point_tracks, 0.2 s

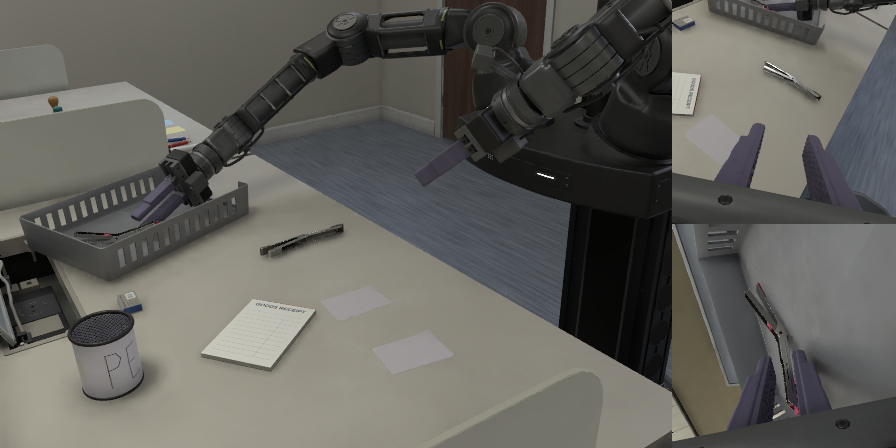R -363 -7 1245, -57 68 -46, 31 70 64, 19. L 141 -79 952, -57 43 71, 57 -41 71, 40. Camera 517, -5 -91 -41
0: (185.5, 178.1, 1.300)
1: (137.1, 211.7, 1.232)
2: (147.5, 226.4, 1.258)
10: (494.3, 123.8, 0.867)
11: (442.6, 160.9, 0.973)
12: (423.1, 175.7, 0.931)

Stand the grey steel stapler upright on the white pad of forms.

0: (185.5, 178.0, 1.301)
1: (137.1, 211.6, 1.232)
2: (147.5, 226.4, 1.258)
10: (494.4, 123.9, 0.867)
11: (442.6, 160.9, 0.973)
12: (423.1, 175.8, 0.930)
